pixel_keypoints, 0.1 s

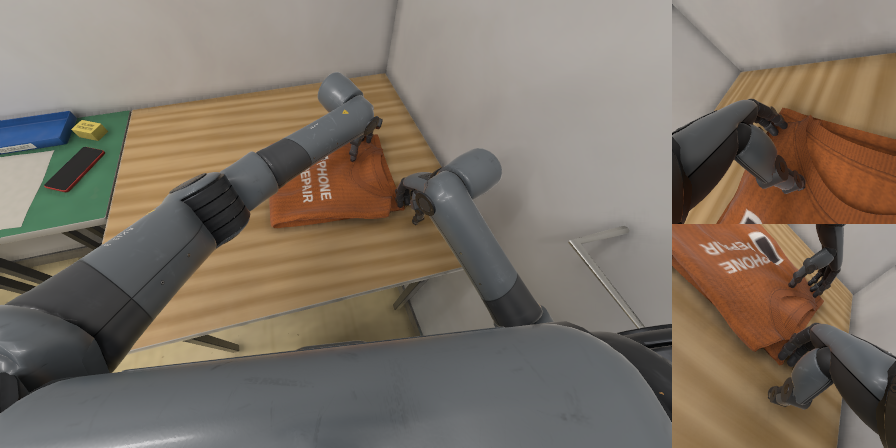R 183 -34 645, 4 62 78, -32 -74 60, 44, tips 17 16 124, 26 77 125, 6 78 125, -15 78 121. L 68 -222 748, 1 59 81, -42 74 -53, 76, tips 17 -1 124, 28 -93 125, 6 -93 125, -17 -93 121. Base. Camera 563, 0 -50 -86

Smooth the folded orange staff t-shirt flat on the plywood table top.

R582423505580494499565464507t500500500i500501500m500500500r500500500 L525323505515398501528368507t500499501i500500500m500500500r500500500 B500500500
